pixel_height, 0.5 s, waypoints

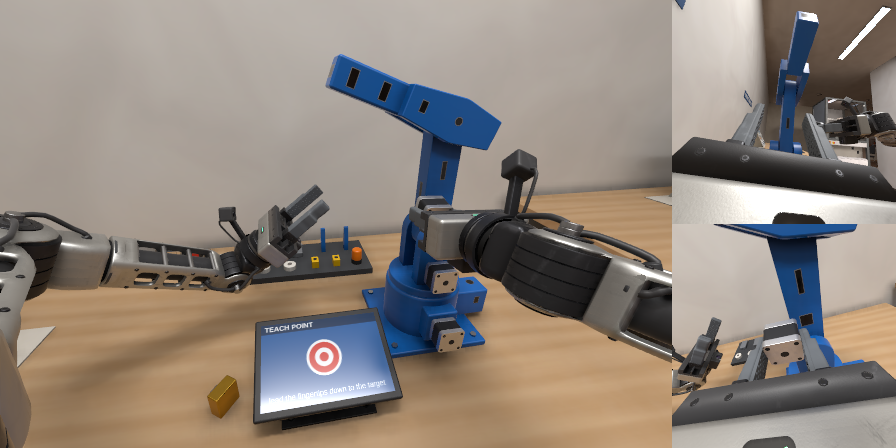R 144 177 412, -18 17 97, 98 5 17, 42. L -32 179 481, 76 -64 10, 21 9 -97, 54. Base. Head 35 25. Camera 442, 0 42 91, 100 0 0

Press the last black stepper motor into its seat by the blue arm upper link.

R449213259481499491488 L317200263500500500500 B500500500
